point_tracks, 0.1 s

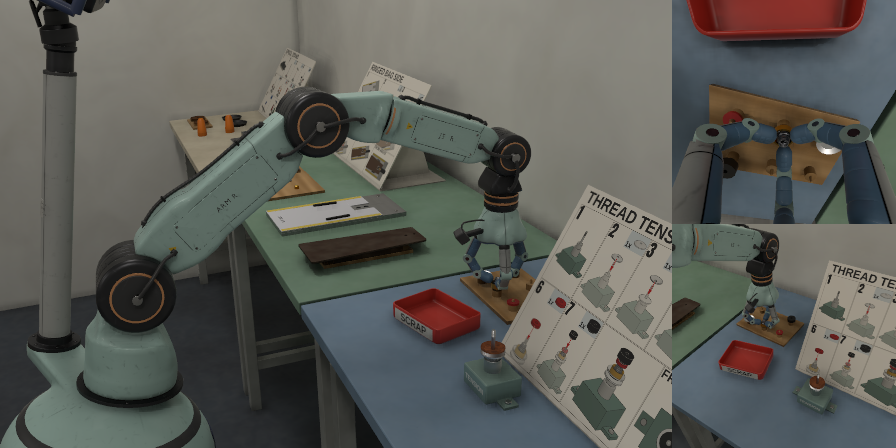R 297 109 1417, 4 93 36, -2 -35 93, 17, tips 0 -18 132, 14 8 133, -14 8 132. Base. Camera 661, -5 -93 -36
0: (499.3, 221.4, 1.375)
1: (499.0, 286.9, 1.400)
2: (494.6, 278.2, 1.435)
3: (0.000, -0.018, 0.132)
4: (0.014, 0.008, 0.133)
5: (-0.014, 0.008, 0.132)
base: (0.000, 0.000, 0.000)

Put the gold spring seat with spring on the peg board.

0: (499.2, 223.6, 1.376)
1: (498.1, 287.1, 1.408)
2: (495.5, 281.9, 1.429)
3: (0.000, -0.010, 0.127)
4: (0.004, 0.003, 0.126)
5: (-0.005, 0.003, 0.126)
